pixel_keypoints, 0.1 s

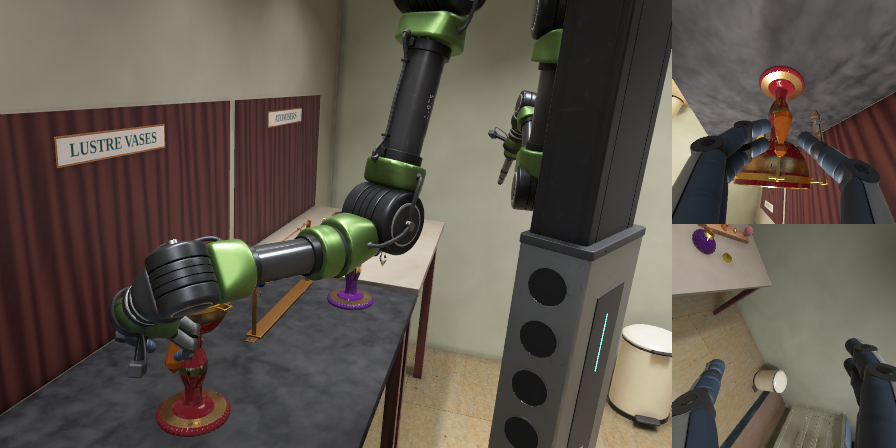R 539 -199 1636, 18 26 95, 45 -88 15, 126, tips 0 -75 146, 12 74 147, -12 74 147. L -258 185 800, -5 56 83, -100 -6 -1, 29, tips 0 24 146, 12 -22 146, -12 -23 147. Base. Camera 1395, 6 -96 -27

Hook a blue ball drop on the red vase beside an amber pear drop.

R678379500i500500500m500500500 L318635506319680506350680509t500500500i500501500m500500500 B500500500
